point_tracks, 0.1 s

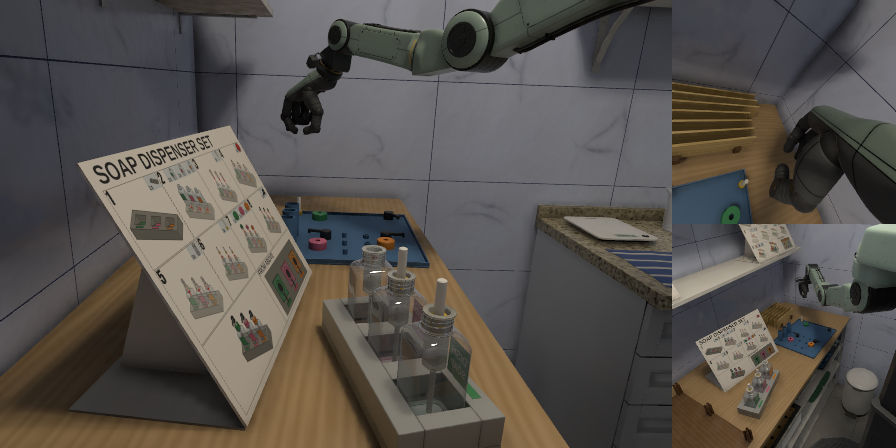R -87 -226 1212, -4 96 28, -73 -22 65, 11, tips 22 35 128, 24 78 131, 8 52 90, -13 48 80. Base. Camera 341, 4 -96 -28
0: (301.6, 85.0, 1.178)
1: (304.9, 134.7, 1.202)
2: (296.6, 133.5, 1.222)
3: (0.022, 0.035, 0.128)
4: (0.024, 0.078, 0.131)
5: (0.008, 0.052, 0.090)
6: (-0.013, 0.048, 0.080)
base: (0.000, 0.000, 0.000)

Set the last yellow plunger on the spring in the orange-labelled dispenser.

0: (301.5, 93.1, 1.184)
1: (304.8, 142.5, 1.207)
2: (296.4, 141.1, 1.228)
4: (0.024, 0.078, 0.130)
5: (0.008, 0.052, 0.089)
6: (-0.013, 0.049, 0.079)
